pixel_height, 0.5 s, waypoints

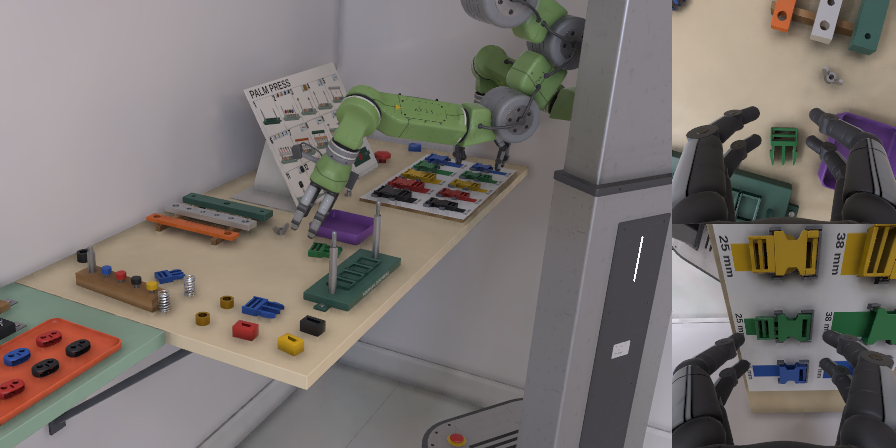R 395 603 1994, 2 100 5, -89 0 46, 87, tips 18 -52 147, 18 51 147, -18 52 147, -18 -51 147. L -32 590 1492, -37 93 8, 22 0 98, 55, tips 18 36 147, 18 -35 147, -18 -35 147, -18 35 147. Base. Camera 657, 1 37 93, 100 -4 0

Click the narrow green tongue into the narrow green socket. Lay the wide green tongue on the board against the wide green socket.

R478169029500501500486t501510500i500492500m500492500r500508500 L309235035500501500501t500500500i500500500m500500500r500500500 B500500500
